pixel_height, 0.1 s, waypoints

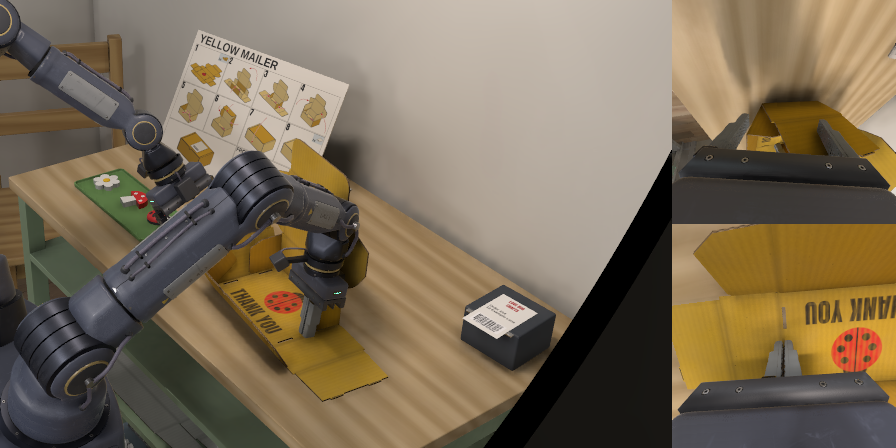R 24 1145 1547, -14 99 -9, -55 0 84, 2. L -173 1068 1729, 53 84 -14, 70 -34 63, 99. Base. Camera 1161, 3 51 86, 100 -7 0

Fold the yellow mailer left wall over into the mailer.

R304335001500500500498 L207235105518498505500 B499500500
